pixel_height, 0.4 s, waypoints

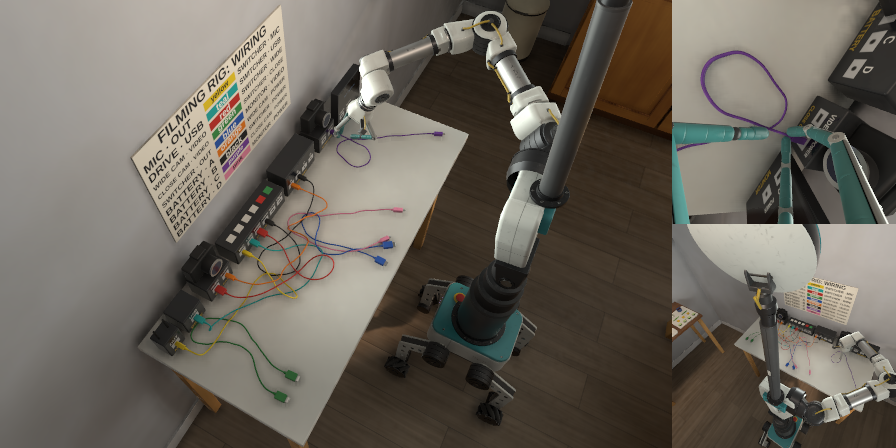R 26 1322 1192, -35 92 19, -81 -40 42, 21, tips 0 -29 167, 7 8 201, -8 9 201. Base. Camera 1367, 0 85 53, 100 0 0

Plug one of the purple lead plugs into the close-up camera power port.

R342133052500500501506t500500500i494502499m504512500 B500500500
